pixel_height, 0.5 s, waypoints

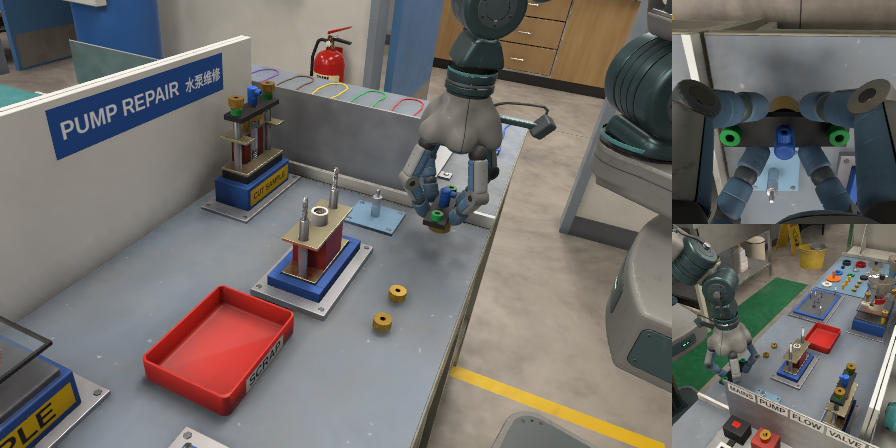R 178 342 611, 0 100 0, -93 0 -36, 42, tips 0 -30 157, 30 0 156, 0 31 156, -31 0 157. Camera 408, 4 54 84, 100 -7 0

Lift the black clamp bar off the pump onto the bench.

R440220037500500500485t500513495i481500492m500480492r521500491
